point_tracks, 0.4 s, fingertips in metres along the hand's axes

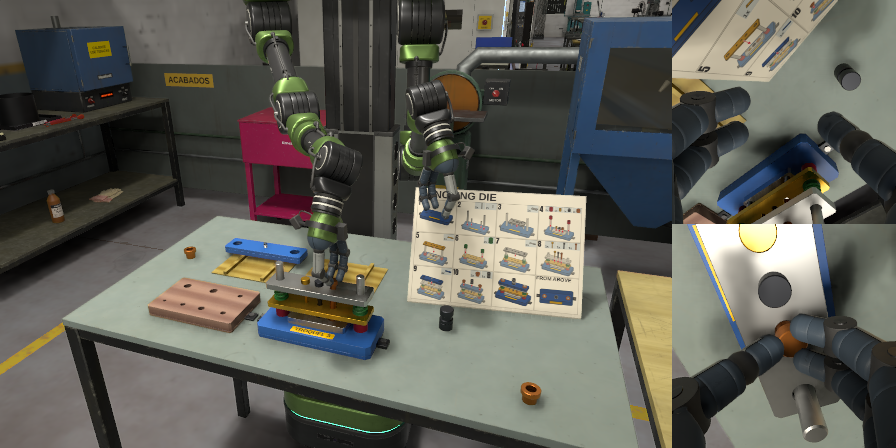R -9 110 1028, 10 87 49, 50 -47 73, 4, tips 0 -9 143, 12 12 146, -12 13 146. L 227 -37 1109, 2 92 40, 37 36 -85, 41, tips 0 29 145, 12 -28 146, -12 -29 147. Base. Camera 1540, -2 -92 -40
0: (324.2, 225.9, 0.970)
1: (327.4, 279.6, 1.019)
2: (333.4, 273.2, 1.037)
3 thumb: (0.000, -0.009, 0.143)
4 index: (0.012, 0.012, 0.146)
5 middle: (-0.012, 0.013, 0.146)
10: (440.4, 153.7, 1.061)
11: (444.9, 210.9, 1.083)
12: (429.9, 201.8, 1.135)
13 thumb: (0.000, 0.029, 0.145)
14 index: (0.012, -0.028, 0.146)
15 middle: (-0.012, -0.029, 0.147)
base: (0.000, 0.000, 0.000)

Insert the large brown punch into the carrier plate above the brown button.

0: (324.7, 226.2, 0.968)
1: (326.2, 280.9, 1.015)
2: (334.4, 272.2, 1.040)
3 thumb: (0.000, -0.014, 0.144)
4 index: (0.012, 0.017, 0.146)
5 middle: (-0.012, 0.017, 0.147)
10: (440.8, 155.6, 1.056)
11: (445.2, 213.0, 1.079)
12: (430.1, 203.7, 1.130)
